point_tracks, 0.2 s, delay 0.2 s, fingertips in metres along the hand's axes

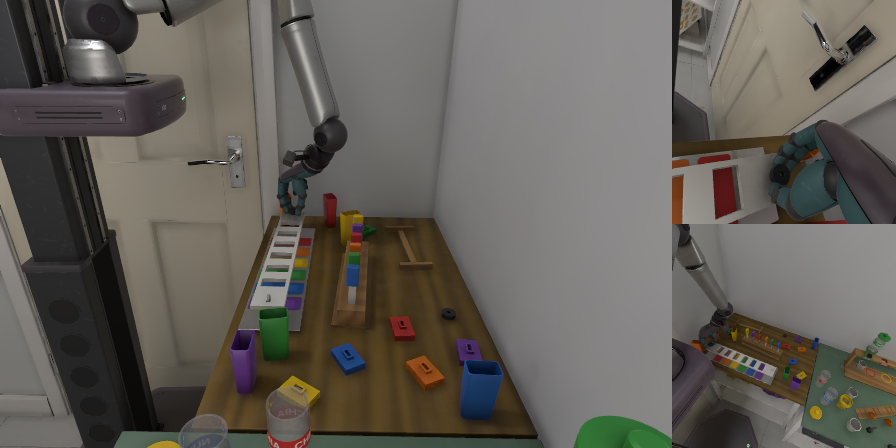R -109 -38 1089, -1 91 42, -75 -28 60, 17, tips 15 31 124, 24 63 125, 6 63 125, -10 41 57, -22 41 52. Camera 493, 1 -91 -42
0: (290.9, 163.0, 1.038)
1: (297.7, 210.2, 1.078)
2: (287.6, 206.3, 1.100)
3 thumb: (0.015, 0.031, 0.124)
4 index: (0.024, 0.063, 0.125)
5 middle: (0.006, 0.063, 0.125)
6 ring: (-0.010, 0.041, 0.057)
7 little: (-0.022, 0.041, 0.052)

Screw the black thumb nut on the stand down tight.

0: (290.5, 162.8, 1.039)
1: (291.7, 209.8, 1.079)
2: (292.9, 206.2, 1.100)
3 thumb: (0.016, 0.043, 0.120)
4 index: (0.023, 0.056, 0.123)
5 middle: (0.006, 0.057, 0.122)
6 ring: (-0.010, 0.042, 0.056)
7 little: (-0.022, 0.042, 0.051)
